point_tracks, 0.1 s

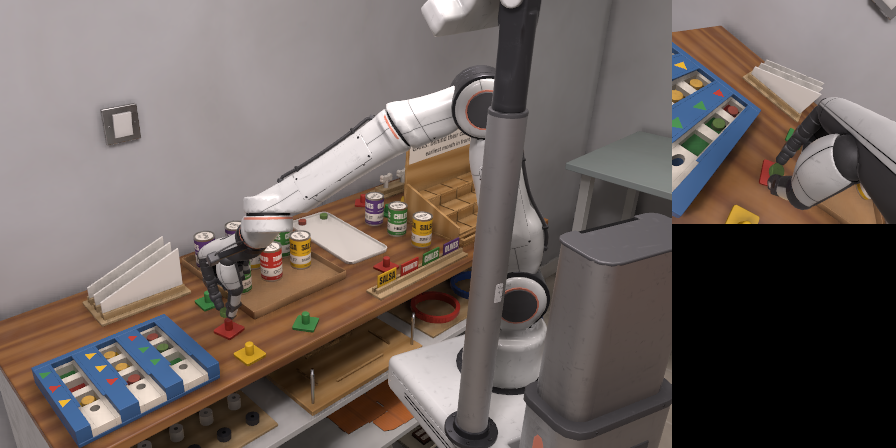R -232 169 1326, -2 88 47, -69 -35 63, 7, tips 21 44 177, 22 83 179, 9 62 99, -14 58 88, -30 57 79. Base. Camera 820, 0 -90 -44
0: (219.4, 254.7, 1.270)
1: (227.1, 307.2, 1.317)
2: (219.4, 301.5, 1.335)
3: (0.021, 0.044, 0.177)
4: (0.022, 0.083, 0.179)
5: (0.009, 0.062, 0.099)
6: (-0.014, 0.058, 0.088)
7: (-0.030, 0.057, 0.079)
base: (0.000, 0.000, 0.000)

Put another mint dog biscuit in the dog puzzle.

0: (194.9, 269.0, 1.232)
1: (202.0, 321.9, 1.281)
2: (196.7, 317.5, 1.294)
3: (0.021, 0.049, 0.176)
4: (0.022, 0.079, 0.178)
5: (0.009, 0.062, 0.098)
6: (-0.014, 0.059, 0.087)
7: (-0.029, 0.057, 0.079)
